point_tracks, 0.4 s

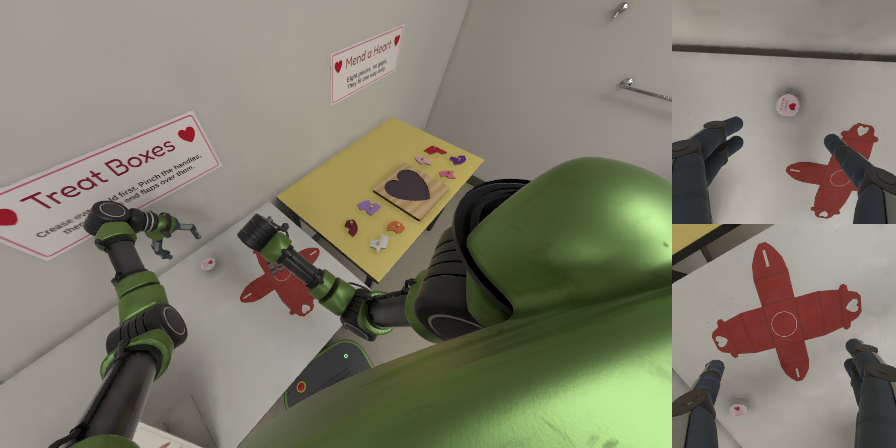R -228 97 781, 0 57 82, 46 73 -50, 126, tips 0 -75 145, 12 74 147, -12 74 147. L -545 74 795, -1 57 82, 72 -57 40, 88, tips 0 53 146, 12 -52 147, -12 -52 147. Base. Camera 1673, 0 -57 -82
0: (260.2, 232.5, 0.682)
1: (263.3, 235.0, 0.818)
2: (276.4, 268.4, 0.744)
3: (0.000, -0.075, 0.145)
4: (0.012, 0.074, 0.147)
5: (-0.012, 0.074, 0.147)
10: (159.8, 225.0, 0.696)
11: (196.1, 234.9, 0.817)
12: (165.9, 253.3, 0.774)
13: (0.000, 0.053, 0.146)
14: (0.012, -0.052, 0.147)
15: (-0.012, -0.052, 0.147)
base: (0.000, 0.000, 0.000)

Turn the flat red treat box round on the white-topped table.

0: (264.1, 240.0, 0.720)
1: (266.5, 241.3, 0.856)
2: (279.2, 273.5, 0.782)
4: (0.012, 0.074, 0.146)
5: (-0.012, 0.074, 0.146)
10: (169.0, 232.9, 0.735)
11: (202.3, 241.2, 0.855)
12: (173.9, 259.0, 0.813)
13: (0.000, 0.053, 0.145)
14: (0.012, -0.052, 0.146)
15: (-0.012, -0.052, 0.146)
